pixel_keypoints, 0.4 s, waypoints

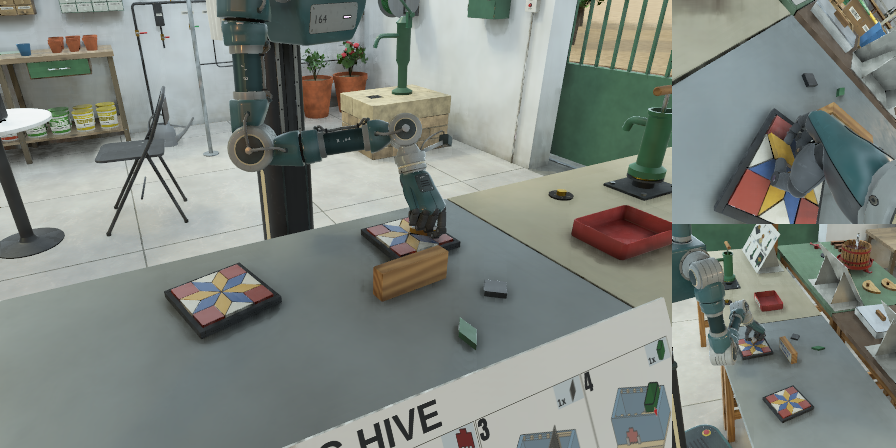R 192 19 1050, -6 83 56, 44 52 -73, 13, tips 18 27 107, 18 65 108, 6 45 62, -10 42 56, -22 42 51. Base. Camera 1312, -3 -89 -45

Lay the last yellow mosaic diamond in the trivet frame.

R597440499586509494591516503t500504499i501494497m500499501r500500501l501499501 B500500500
